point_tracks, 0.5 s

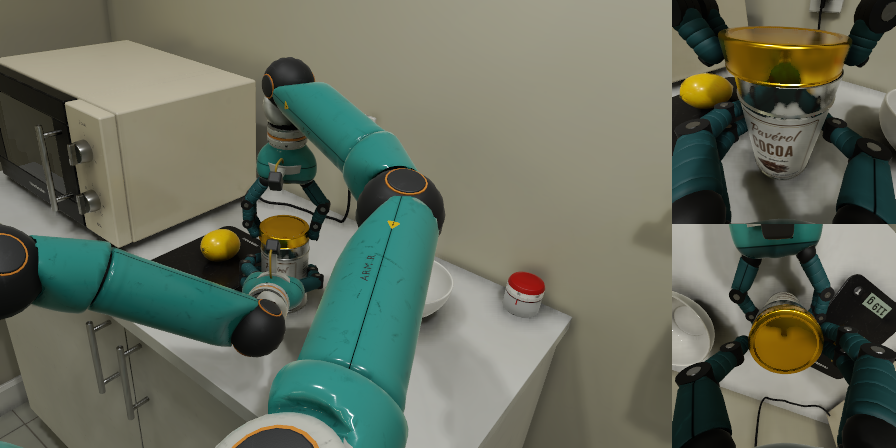R -81 7 907, -7 87 49, -99 -10 5, 76, tips 0 -46 145, 12 47 147, -12 48 147. L -86 73 942, 6 -25 97, 99 10 -4, 70, tips 0 44 145, 12 -42 146, -12 -43 146. Camera 600, 6 -87 -49
0: (286.0, 158.3, 0.848)
1: (314.1, 230.6, 0.905)
2: (254.6, 224.3, 0.910)
3: (0.000, -0.046, 0.145)
4: (0.012, 0.047, 0.147)
5: (-0.012, 0.048, 0.147)
10: (271.2, 293.5, 0.826)
11: (310.1, 269.5, 0.940)
12: (256.7, 264.1, 0.943)
13: (0.000, 0.044, 0.145)
14: (0.012, -0.042, 0.146)
15: (-0.012, -0.043, 0.146)

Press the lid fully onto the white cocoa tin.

0: (288.6, 161.1, 0.849)
1: (311.9, 232.8, 0.906)
2: (261.6, 227.5, 0.910)
3: (0.000, -0.011, 0.138)
4: (0.012, 0.019, 0.143)
5: (-0.012, 0.017, 0.142)
10: (271.3, 293.4, 0.826)
11: (305.8, 269.0, 0.940)
12: (261.2, 264.5, 0.943)
13: (0.000, 0.008, 0.135)
14: (0.012, -0.011, 0.140)
15: (-0.012, -0.013, 0.140)
